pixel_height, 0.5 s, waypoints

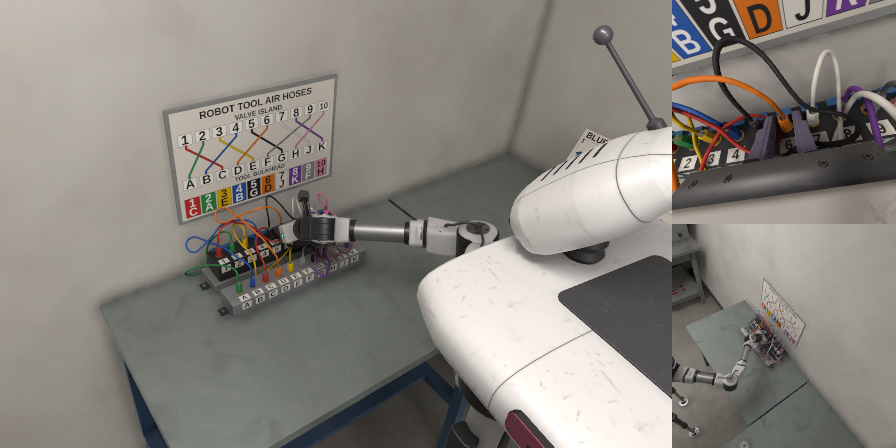R -95 918 1208, -50 53 69, 81 1 58, 24. Base. Camera 1025, 3 60 80, 100 -6 0

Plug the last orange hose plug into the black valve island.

R285226123500500500501 B500500500
